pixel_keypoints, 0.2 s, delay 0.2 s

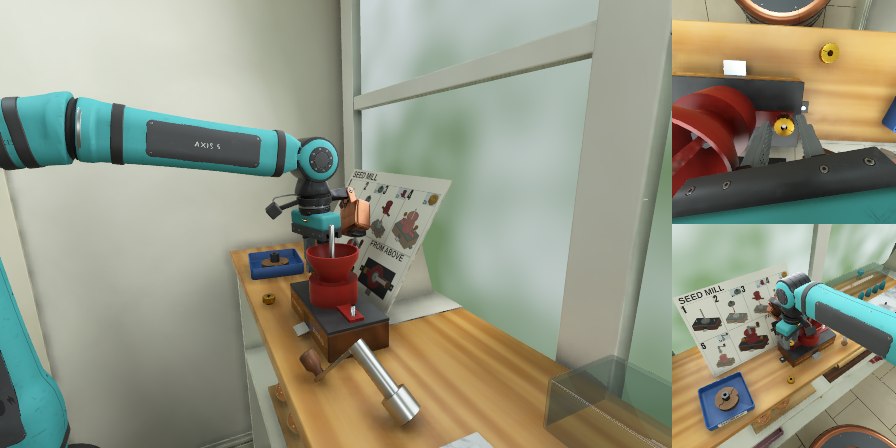R -38 93 724, 4 97 22, -62 -15 77, 35. Camera 334, -3 -98 -22

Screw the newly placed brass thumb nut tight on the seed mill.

R479481500494564534467566467
